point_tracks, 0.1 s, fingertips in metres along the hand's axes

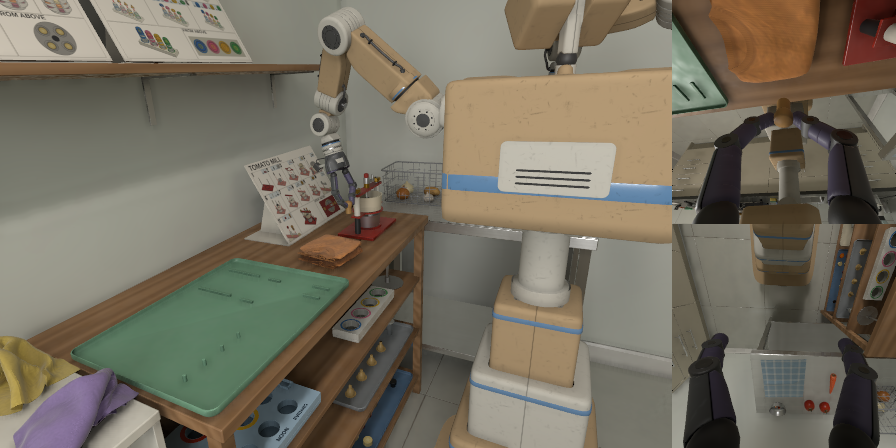R 587 -223 1131, 5 94 32, -88 -11 46, 126, tips 0 -74 146, 0 74 147. L 36 -65 1241, 29 95 14, 58 -29 76, 17, tips 0 16 145, 0 -17 146. Base. Camera 518, -5 -94 -33
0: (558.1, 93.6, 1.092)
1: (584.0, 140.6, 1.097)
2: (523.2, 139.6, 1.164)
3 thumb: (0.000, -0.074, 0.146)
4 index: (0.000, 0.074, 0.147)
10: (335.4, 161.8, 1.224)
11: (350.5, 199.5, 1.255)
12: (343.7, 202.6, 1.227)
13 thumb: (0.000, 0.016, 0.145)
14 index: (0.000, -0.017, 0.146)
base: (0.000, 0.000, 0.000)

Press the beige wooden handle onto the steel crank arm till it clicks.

0: (558.0, 93.6, 1.092)
1: (583.9, 140.6, 1.098)
2: (523.2, 139.6, 1.164)
10: (340.8, 151.9, 1.262)
11: (354.2, 189.2, 1.287)
12: (350.3, 190.9, 1.270)
13 thumb: (0.000, -0.004, 0.136)
14 index: (0.000, 0.013, 0.131)
